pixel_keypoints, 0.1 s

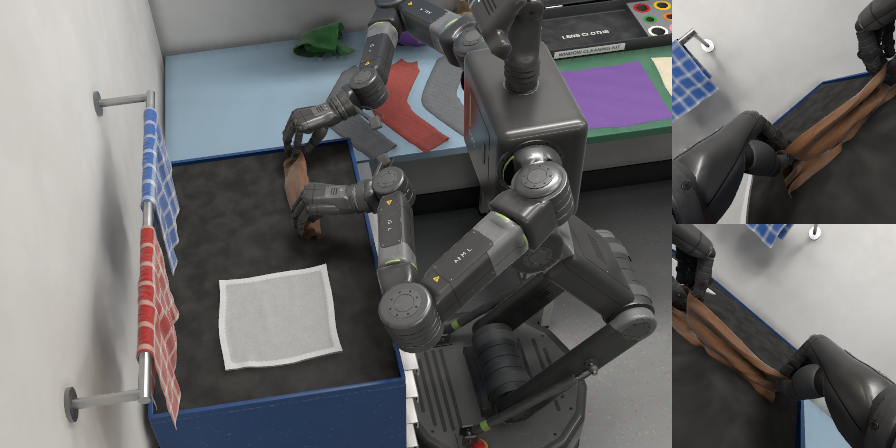R -92 -152 1954, -44 75 48, -81 -11 -58, 0, tips 13 36 126, 17 48 125, 3 47 125, -12 47 122, -27 49 109. L -69 -11 1817, -48 56 68, 87 42 27, 0, tips 16 -39 125, 26 -50 126, 4 -47 126, -13 -47 122, -27 -49 110. Base. Camera 2286, -6 -69 -72

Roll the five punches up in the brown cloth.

R483333501465400502457398502t505531487i502487494m501494497r500501500l500500500 L495441502475496502464489501t503475489i494514494m501506497r500500500l500500500 B500500500
